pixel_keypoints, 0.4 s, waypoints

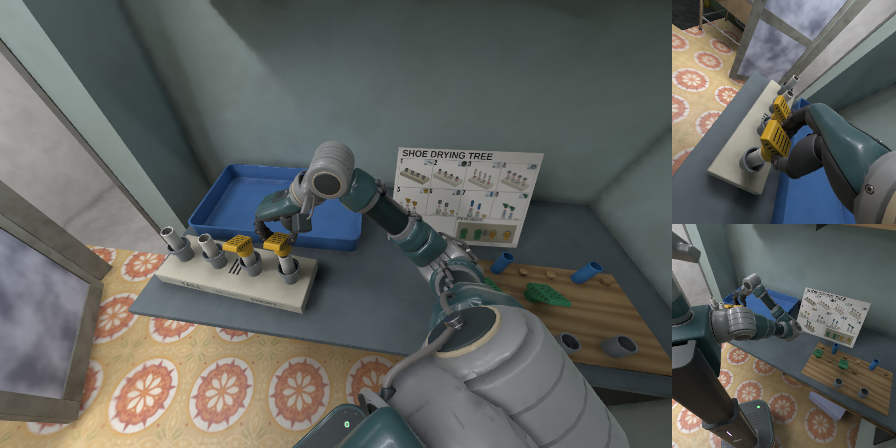R -124 32 536, -6 66 75, -97 -20 10, 30, tips 15 24 124, 24 69 125, 7 69 125, -10 43 56, -22 41 51. Base. Head -37 48. Camera 1476, 0 -67 -75

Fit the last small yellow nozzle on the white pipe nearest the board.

R436468539451527531437523529t503528491i498486496m499487495r500499500l500500500 B500500500
